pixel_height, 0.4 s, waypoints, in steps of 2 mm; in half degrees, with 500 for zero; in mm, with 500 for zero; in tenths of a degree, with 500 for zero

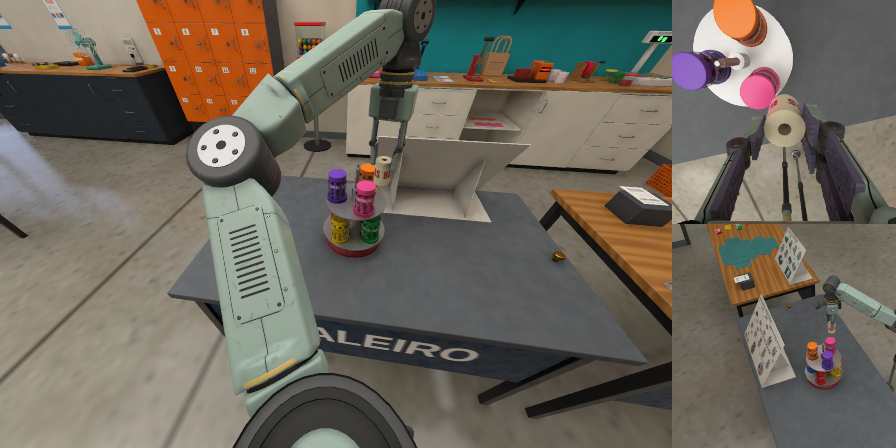R 115 243 495, 0 100 -2, 92 -1 -39, 37. Base. Camera 1356, 0 68 74, 100 0 0

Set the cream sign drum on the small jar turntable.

R362138564501498501463
